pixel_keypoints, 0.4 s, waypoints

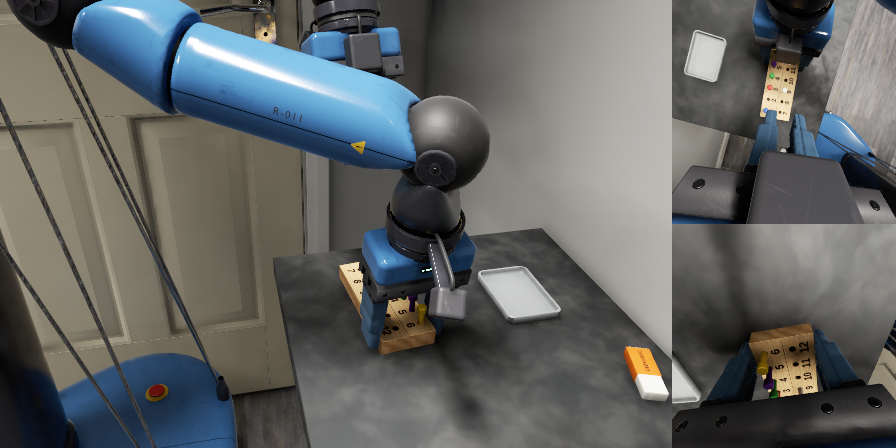R 69 106 598, -6 76 65, -95 15 -27, 60. L 29 -77 610, 13 98 12, -95 16 -27, 17. Camera 418, 0 -86 -52

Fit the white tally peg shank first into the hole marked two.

R592390407604537419537554421 L527259443
